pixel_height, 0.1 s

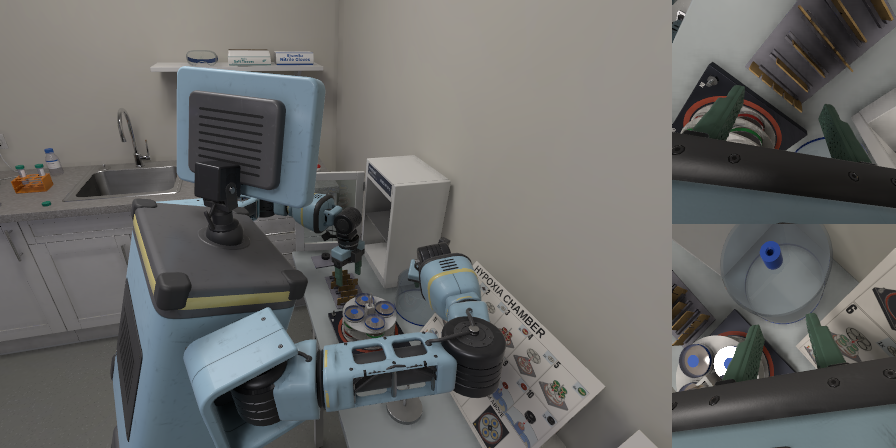R 279 660 834, 16 82 55, 95 2 -30, 46. L 59 746 983, 5 100 -4, 70 0 71, 80. Base. Camera 850, 1 49 87, 100 -2 0

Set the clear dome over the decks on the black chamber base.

R427276180500500499500 L343270100500483501500
